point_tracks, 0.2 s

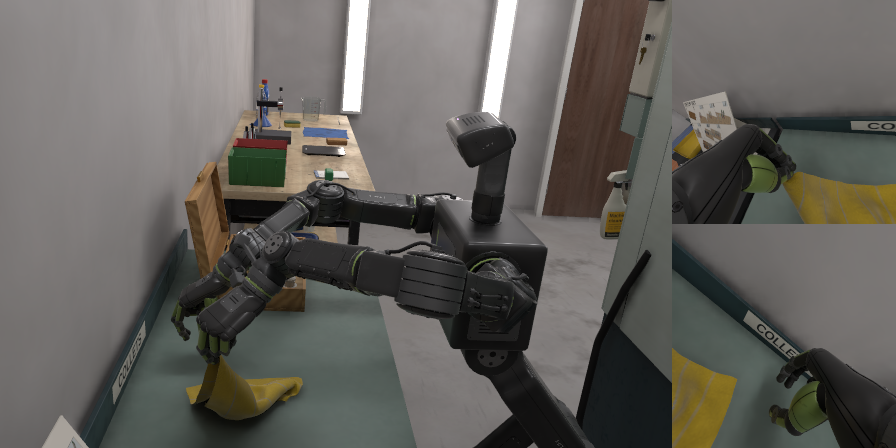R -297 234 1307, -7 93 35, -99 -3 -13, 32, tips 15 23 124, 24 70 125, 6 70 125, -10 40 66, -22 39 59. L -218 230 1069, -24 88 41, 72 -13 69, 0, tips 15 -45 124, 24 -49 125, 6 -46 125, -10 -43 56, -22 -42 51. Base. Camera 792, 7 -94 -35
0: (196.4, 281.5, 1.265)
1: (209.2, 331.7, 1.310)
2: (184.6, 331.6, 1.304)
3: (0.015, 0.023, 0.124)
4: (0.024, 0.070, 0.125)
5: (0.006, 0.070, 0.125)
6: (-0.010, 0.040, 0.066)
7: (-0.022, 0.039, 0.059)
10: (222.3, 296.9, 1.019)
11: (215.9, 351.8, 1.076)
12: (206.2, 354.9, 1.062)
13: (0.015, -0.045, 0.124)
14: (0.024, -0.049, 0.125)
15: (0.006, -0.046, 0.125)
16: (-0.010, -0.043, 0.056)
17: (-0.022, -0.042, 0.051)
base: (0.000, 0.000, 0.000)

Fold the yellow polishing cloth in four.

0: (195.6, 283.8, 1.262)
1: (208.4, 333.9, 1.308)
2: (184.0, 334.0, 1.301)
7: (-0.021, 0.040, 0.059)
10: (222.3, 296.8, 1.019)
11: (215.9, 351.7, 1.076)
12: (206.2, 354.8, 1.062)
13: (0.019, -0.075, 0.108)
14: (0.018, -0.032, 0.117)
15: (0.004, -0.031, 0.115)
16: (-0.011, -0.044, 0.055)
17: (-0.021, -0.042, 0.051)
